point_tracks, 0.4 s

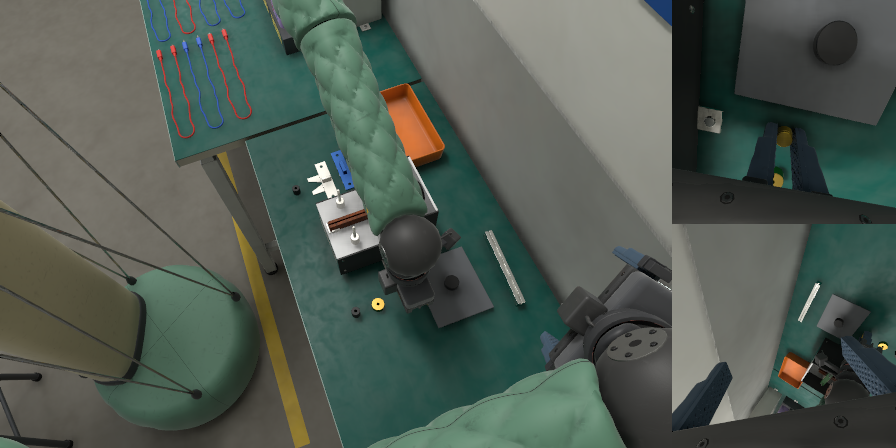R 271 83 502, 26 -14 96, -52 81 26, 110. L 125 127 853, 9 46 88, 33 82 -47, 15. Base. Camera 836, -10 -46 -88
0: (623.8, 343.6, 0.388)
1: (628.6, 252.1, 0.485)
2: (548.0, 345.1, 0.520)
10: (406.5, 267.8, 0.747)
11: (407.6, 301.4, 0.844)
12: (400.0, 284.4, 0.861)
base: (0.000, 0.000, 0.000)

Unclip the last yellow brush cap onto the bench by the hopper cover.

0: (623.9, 343.7, 0.388)
1: (628.6, 252.3, 0.485)
2: (548.0, 345.2, 0.520)
10: (406.8, 267.7, 0.748)
11: (409.2, 304.0, 0.843)
12: (399.1, 281.6, 0.864)
base: (0.000, 0.000, 0.001)
